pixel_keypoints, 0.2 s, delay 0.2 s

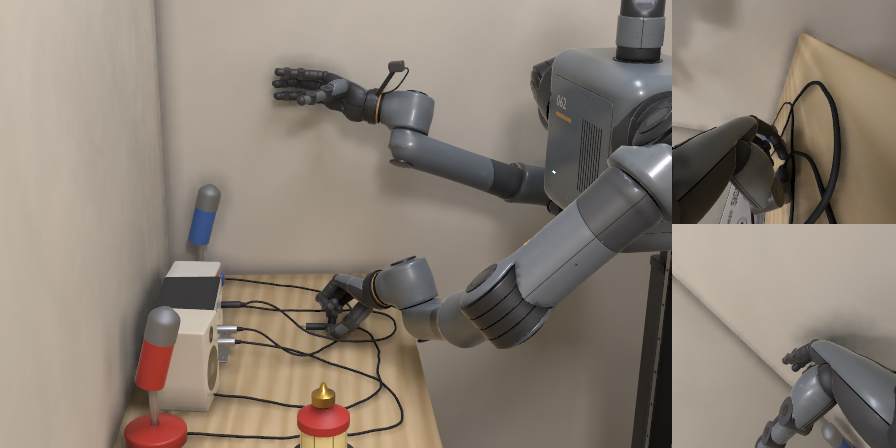R -79 -242 1771, -92 9 -38, -38 -45 81, 96, tips 17 -13 122, 29 106 124, 6 107 125, -18 107 121. L -16 181 1730, -64 71 29, 22 53 -82, 3, tips 16 -33 108, 25 -60 109, 6 -44 75, -13 -40 66. Camera 735, 0 -95 -32

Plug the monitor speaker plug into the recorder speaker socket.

R515294500 L533583500490658502489649499t501496500i499507500m500500500r500500500
